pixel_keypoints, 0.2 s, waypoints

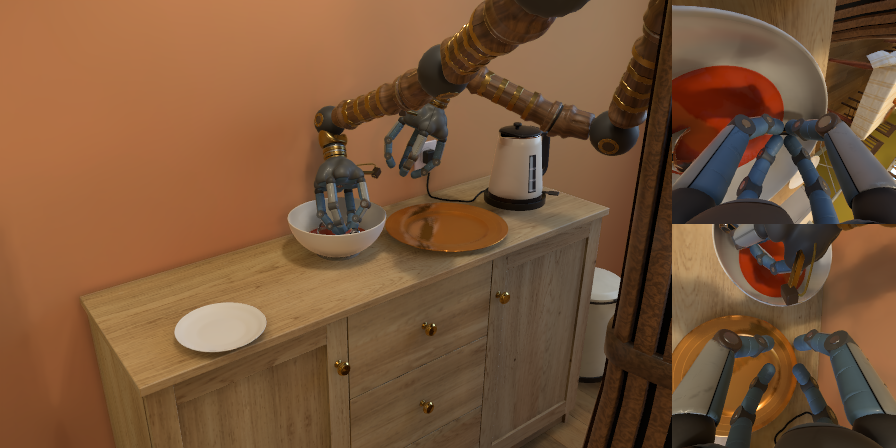R 181 -151 1708, -40 86 32, 7 -32 95, 46, tips 0 -33 179, 33 0 179, 0 33 179, -33 0 179. L 24 11 1588, 14 97 -22, 91 -21 -36, 12, tips 0 16 176, 15 1 177, -1 -16 177, -15 -2 177. Camera 1526, -3 -92 -40

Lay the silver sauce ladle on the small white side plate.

R587353500567419498566409502t500500500i500500500m500500500r500500500 L502435500513503501505506498t500496498i493499496m501507496r508502496
